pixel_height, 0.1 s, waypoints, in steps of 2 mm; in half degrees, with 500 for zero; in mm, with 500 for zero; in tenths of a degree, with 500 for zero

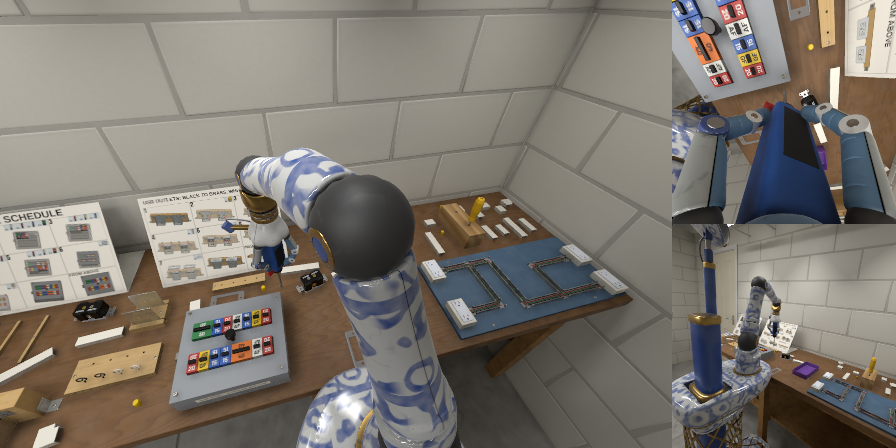R -156 515 430, -1 100 -1, 50 1 86, 40, tips 0 -25 145, 26 15 145, -25 14 146. Base. Camera 1624, 0 67 74, 100 0 0

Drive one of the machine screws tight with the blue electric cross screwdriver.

R274259556499502500486t500523488i460483474m540484474 B500512500
